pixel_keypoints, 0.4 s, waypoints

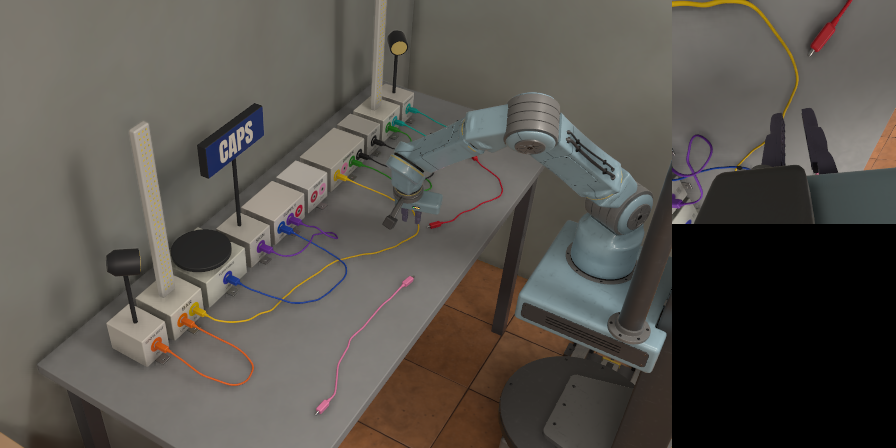R 171 -18 1924, 6 60 80, 95 20 -22, 19. Base. Camera 1286, 1 -77 -64

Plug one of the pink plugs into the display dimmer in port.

R564512442562556445575568439 B500500500
